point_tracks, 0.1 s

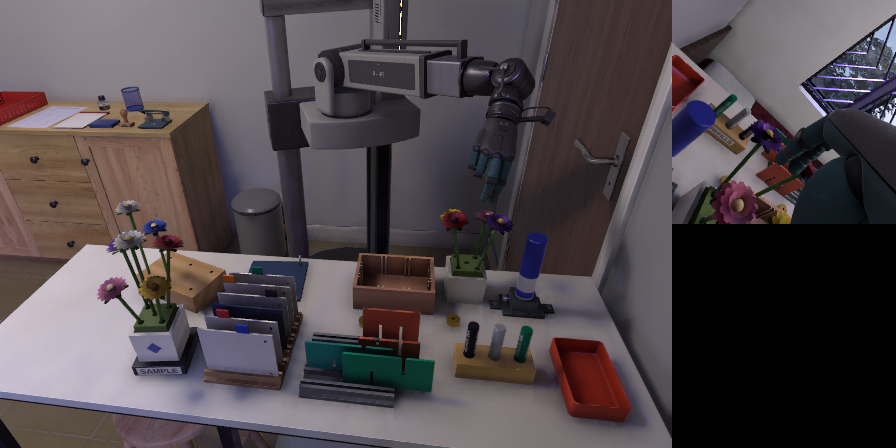R 299 -65 873, -19 89 41, -29 35 -89, 58, tips 15 11 122, 24 84 123, 7 84 122, -8 31 78, -19 32 70. Base. Camera 653, -4 -84 -53
0: (509.5, 129.8, 0.824)
1: (487.9, 184.6, 0.908)
2: (488.7, 195.7, 0.838)
3: (0.015, 0.011, 0.122)
4: (0.024, 0.084, 0.123)
5: (0.007, 0.084, 0.122)
6: (-0.008, 0.031, 0.078)
7: (-0.019, 0.032, 0.070)
base: (0.000, 0.000, 0.000)

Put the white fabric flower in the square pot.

0: (486.3, 123.4, 0.811)
1: (467.3, 179.4, 0.895)
2: (466.2, 190.8, 0.826)
5: (0.006, 0.084, 0.122)
7: (-0.018, 0.033, 0.071)
